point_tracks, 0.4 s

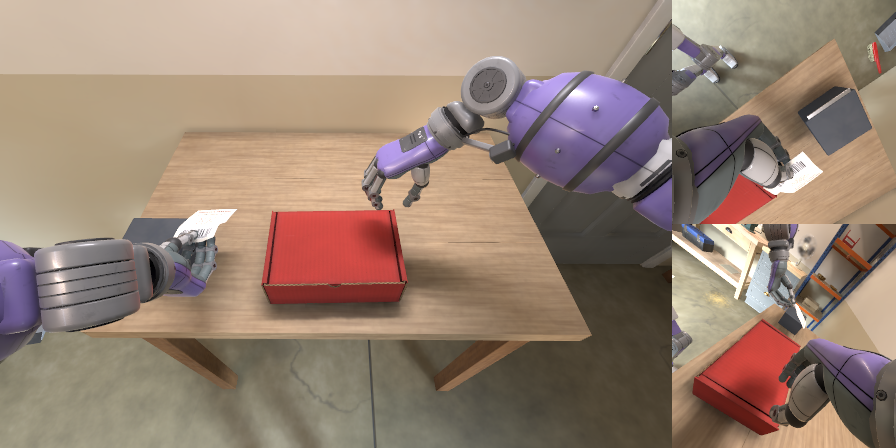R 101 -40 534, 0 62 79, -100 2 -1, 35, tips 15 22 124, 21 72 125, 4 71 125, -12 72 121. L -230 26 484, 0 -57 82, 0 -82 -57, 0, tips 16 -42 124, 21 -53 125, 4 -53 125, -13 -48 122. Base. Head 0 52. Camera 548, 0 -62 -79
0: (404.7, 144.6, 0.440)
1: (407.7, 200.0, 0.535)
2: (376.9, 200.5, 0.534)
3: (0.015, 0.022, 0.124)
4: (0.021, 0.072, 0.125)
5: (0.004, 0.071, 0.125)
6: (-0.012, 0.072, 0.121)
10: (155.3, 296.7, 0.386)
11: (190.2, 234.0, 0.478)
12: (193.6, 243.8, 0.490)
13: (0.016, -0.042, 0.124)
14: (0.021, -0.053, 0.125)
15: (0.004, -0.053, 0.125)
16: (-0.013, -0.048, 0.122)
base: (0.000, 0.000, 0.000)
head: (-0.001, 0.907)

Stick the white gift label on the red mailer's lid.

0: (404.8, 144.7, 0.440)
1: (407.8, 200.0, 0.535)
2: (376.9, 200.5, 0.534)
3: (0.015, 0.021, 0.124)
10: (230.5, 290.9, 0.371)
11: (252.1, 233.2, 0.471)
12: (253.8, 244.0, 0.481)
13: (0.016, -0.051, 0.120)
14: (0.021, -0.048, 0.123)
15: (0.004, -0.049, 0.124)
head: (-0.001, 0.905)
